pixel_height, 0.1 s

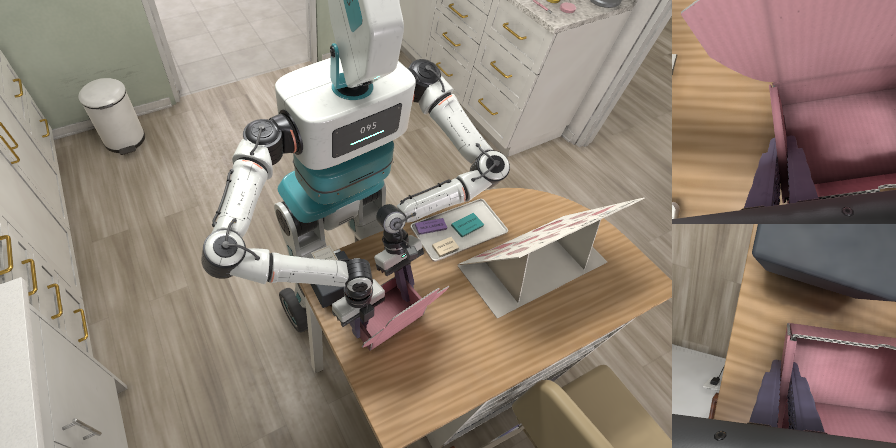R 76 1158 491, 6 99 -9, 83 0 56, 10. L 219 1164 602, 26 89 -38, -83 0 -56, 9. Base. Camera 1183, 1 81 59, 100 -1 0

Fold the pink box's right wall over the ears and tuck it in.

R358331011500500501498 L407294018501500500497 B500500500
